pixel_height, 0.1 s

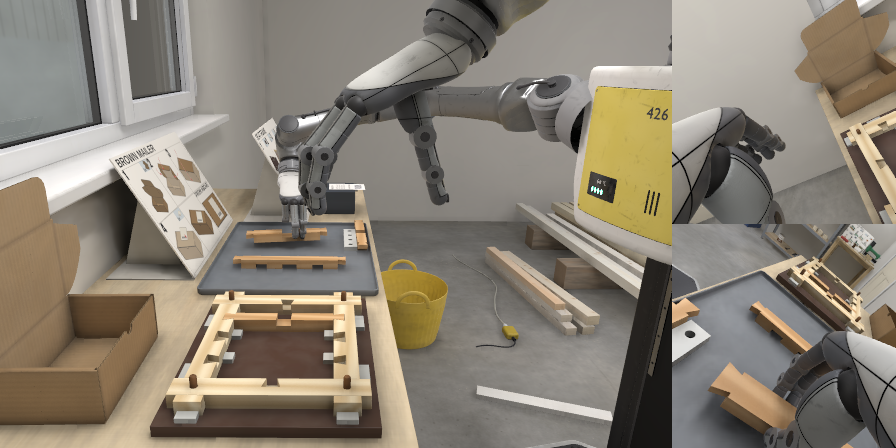R -93 405 1200, 0 100 0, 10 0 -100, 26, tips 15 30 134, 26 72 135, 7 73 135, -11 46 60. L 41 118 463, 0 100 0, 98 0 22, 104, tips 9 10 133, 25 -112 135, 6 -113 135, -11 -113 131. Base. Camera 448, 0 31 95, 100 -1 0

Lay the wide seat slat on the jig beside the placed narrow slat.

R297217082500501500485t501525492i498487496m499487495r500499500 L376192331 B500500500
